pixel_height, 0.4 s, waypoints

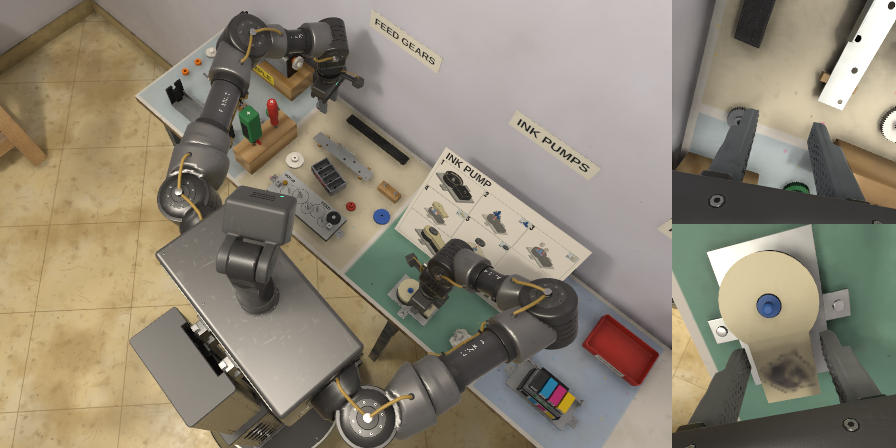R 275 1346 361, 0 100 0, 67 0 74, 58. L 22 1277 934, 1 100 0, -54 0 -84, 42. Base. Camera 1385, 3 92 39, 100 -3 0

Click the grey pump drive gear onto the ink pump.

R430299097 L321091078501500500500 B500500500
